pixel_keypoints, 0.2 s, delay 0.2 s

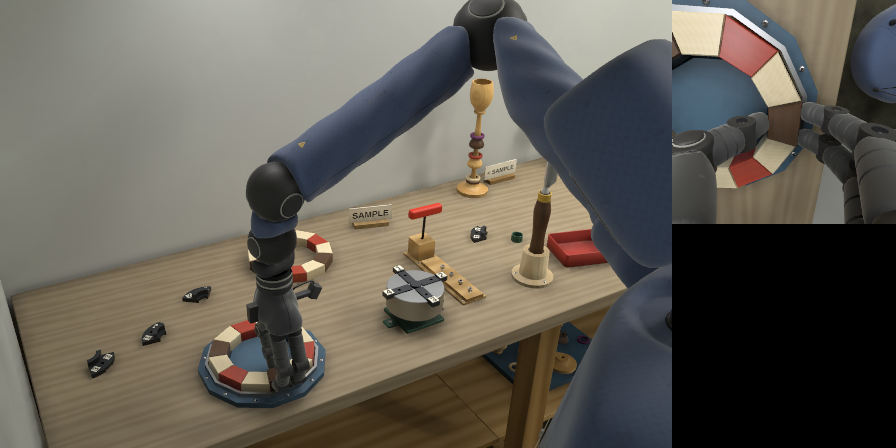R -99 255 1272, 1 87 49, 47 43 -77, 29, tips 0 -26 176, 15 25 178, -15 25 178. Base. Camera 1717, 0 -87 -49

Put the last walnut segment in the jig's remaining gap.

R440636502439710498448727507t500506498i500496499m500496499 B500500500
